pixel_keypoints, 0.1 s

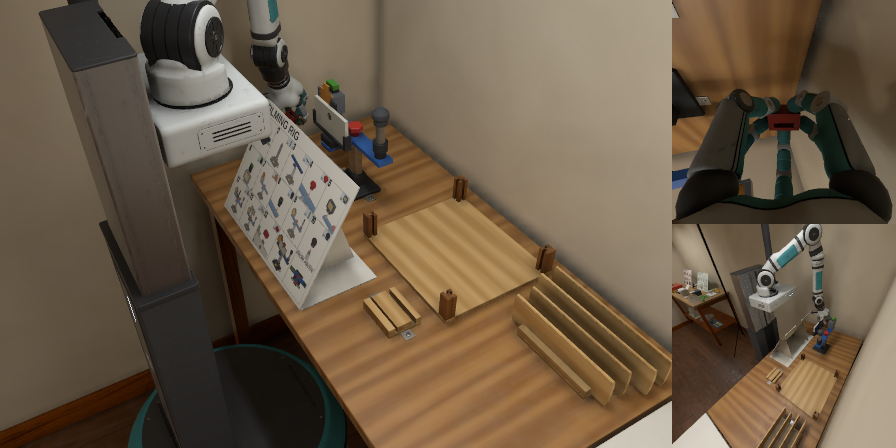R -120 -286 1751, 14 45 88, 29 -87 40, 29, tips 0 -22 146, 20 -7 146, 14 21 147, -12 16 145, -24 -7 147. Base. Camera 1024, -4 -77 -64

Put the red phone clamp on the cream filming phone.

R447273477456321482460305477t500516491i479511486m483475482r512484488l529509482 B500500500
